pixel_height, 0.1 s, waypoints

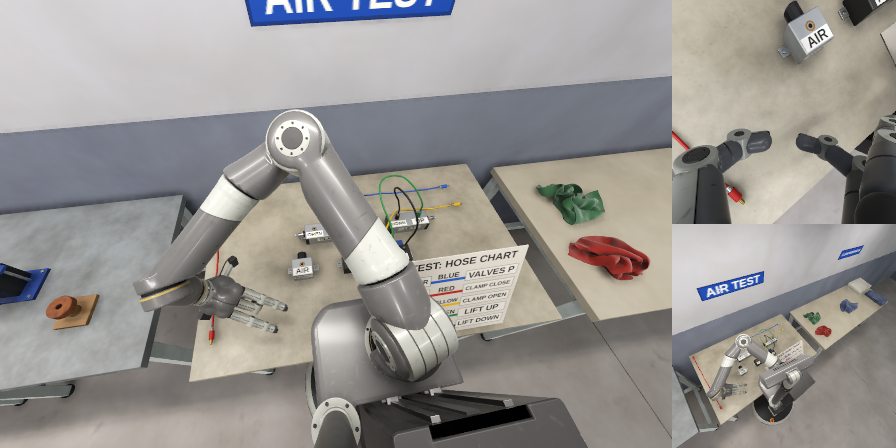R -260 743 210, 32 93 17, 85 -20 -49, 29, tips 0 -27 158, 30 122 159, 0 25 160, -30 125 157. Base. Camera 849, 0 84 54, 100 0 0

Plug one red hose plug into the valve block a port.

R223312090485474518499t500500500i500502498m500500500r500501500 B500500500
